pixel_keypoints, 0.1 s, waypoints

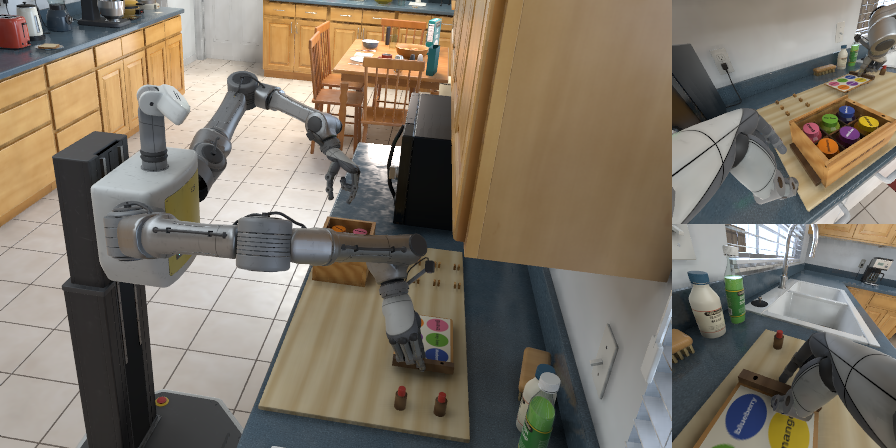R 185 294 1359, 36 86 36, -16 44 -88, 10, tips 15 31 134, 17 68 136, 7 47 80, -11 44 71. L 12 -80 1874, -18 98 6, -94 -19 27, 24, tips 14 -23 134, 16 -79 136, 7 -47 80, -11 -43 72. Base. Camera 907, 6 -89 -45

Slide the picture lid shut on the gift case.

R566636501584698496583707503t501504500i500496500m500500500r500500500 L512400499498457499509461500t500500500i500500499m499500500r500500500 B500501500
